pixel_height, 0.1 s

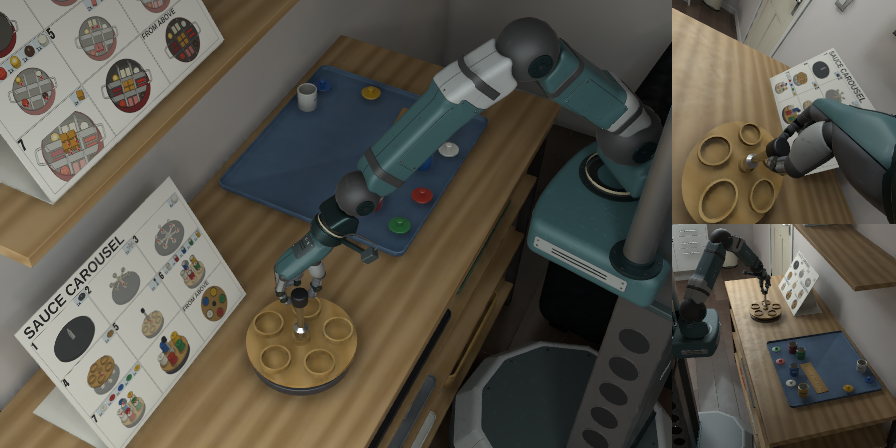R -63 1301 1054, 0 100 0, -95 0 -32, 17, tips 14 24 124, 15 68 125, 7 44 70. Base. Camera 1473, 0 73 69, 100 0 0

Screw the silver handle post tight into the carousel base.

R298295173500500500504t494498500i506502500m500500499 B500500500
